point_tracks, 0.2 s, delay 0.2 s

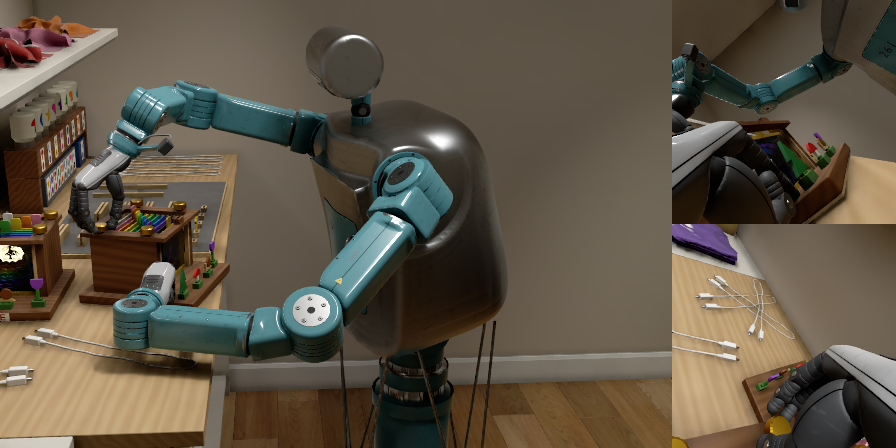R -425 1 1629, 0 95 30, -84 16 -52, 21, tips 16 26 124, 24 60 125, 7 63 126. L -300 132 1628, 0 38 93, 0 93 -38, 0, tips 21 -44 81, 17 -51 125, 6 -44 75. Base. Camera 638, 1 -96 -30
0: (93.9, 158.8, 1.593)
1: (109.9, 221.9, 1.639)
2: (88.0, 225.5, 1.618)
3: (0.016, 0.026, 0.124)
4: (0.024, 0.060, 0.125)
5: (0.007, 0.063, 0.126)
10: (156.9, 274.8, 1.517)
11: (168.4, 301.8, 1.624)
12: (169.2, 291.2, 1.632)
13: (0.021, -0.044, 0.081)
14: (0.017, -0.051, 0.125)
15: (0.006, -0.044, 0.075)
base: (0.000, 0.000, 0.000)

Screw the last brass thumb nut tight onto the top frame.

0: (93.6, 159.6, 1.591)
1: (104.0, 224.7, 1.627)
2: (93.0, 224.5, 1.627)
3: (0.018, 0.054, 0.116)
4: (0.021, 0.047, 0.120)
5: (0.006, 0.050, 0.120)
10: (157.1, 276.0, 1.517)
11: (168.5, 303.2, 1.624)
12: (169.3, 292.6, 1.632)
14: (0.017, -0.050, 0.124)
